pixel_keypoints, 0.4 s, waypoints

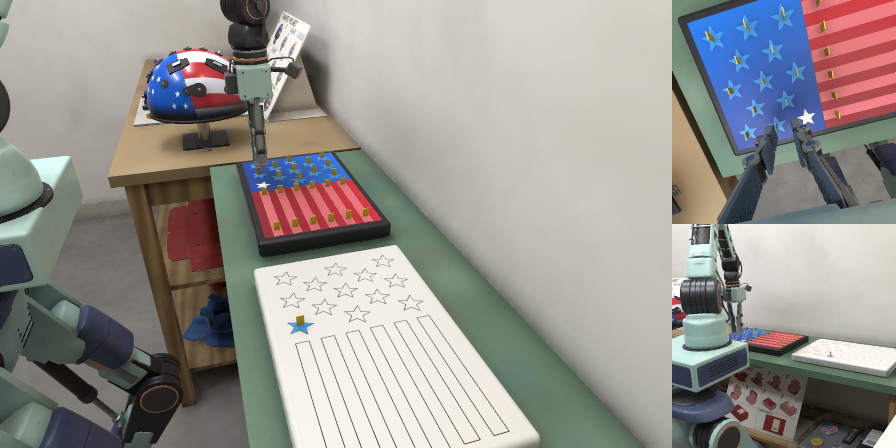R -158 -145 969, 1 87 49, 28 47 -84, 24. Base. Camera 442, -1 -87 -50

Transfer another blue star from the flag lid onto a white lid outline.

R418311515422391515425402515 B500500500
